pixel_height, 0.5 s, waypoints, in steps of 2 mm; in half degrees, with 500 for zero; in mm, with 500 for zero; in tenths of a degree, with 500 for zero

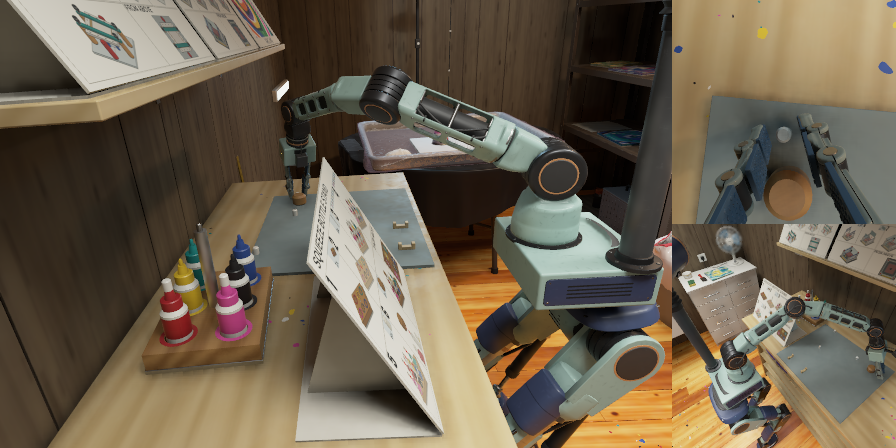R -152 457 1322, -12 93 36, 94 0 33, 30. Base. Camera 1342, -3 40 92, 100 7 0

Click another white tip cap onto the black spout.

R297190442500500500480 B500500500
